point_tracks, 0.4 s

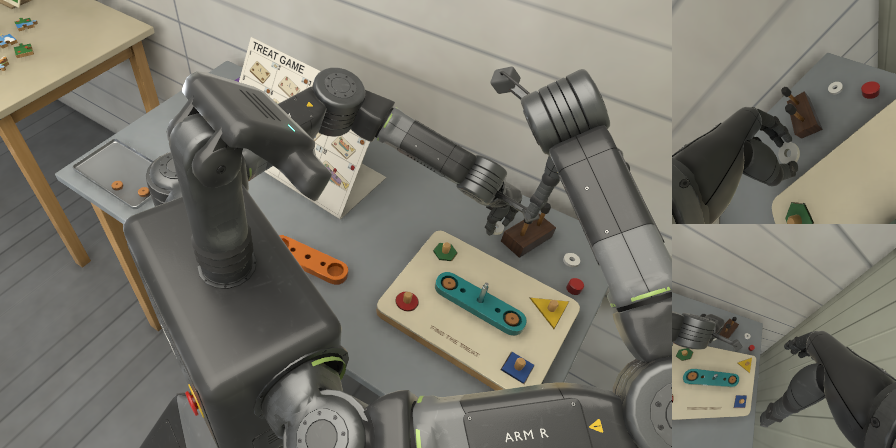R 318 -41 766, -1 65 76, 85 -39 35, 96, tips 15 -12 123, 21 106 124, 4 106 125, -13 107 122, -28 104 102. L 349 0 1183, -1 65 76, -72 52 -46, 29, tips 15 -24 125, 24 -67 125, 6 -68 125, -10 -41 61, -21 -40 55. Base. Camera 1010, 1 -65 -76
0: (594.0, 126.5, 0.674)
1: (532.1, 209.5, 0.745)
2: (590.7, 178.5, 0.786)
3: (0.015, -0.012, 0.123)
4: (0.021, 0.106, 0.124)
5: (0.004, 0.106, 0.125)
6: (-0.013, 0.107, 0.122)
7: (-0.028, 0.104, 0.102)
10: (510.3, 183.9, 1.092)
11: (489.7, 229.0, 1.172)
12: (502.9, 217.2, 1.194)
13: (0.015, -0.024, 0.125)
14: (0.024, -0.067, 0.125)
15: (0.006, -0.068, 0.125)
16: (-0.010, -0.041, 0.061)
17: (-0.021, -0.040, 0.055)
base: (0.000, 0.000, 0.000)

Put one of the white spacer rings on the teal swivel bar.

0: (594.2, 126.9, 0.674)
1: (532.3, 209.9, 0.745)
2: (590.9, 178.8, 0.785)
10: (535.3, 209.1, 1.019)
11: (513.3, 252.8, 1.103)
12: (523.5, 244.4, 1.118)
13: (0.016, -0.029, 0.124)
14: (0.023, -0.065, 0.125)
15: (0.006, -0.065, 0.124)
16: (-0.010, -0.042, 0.060)
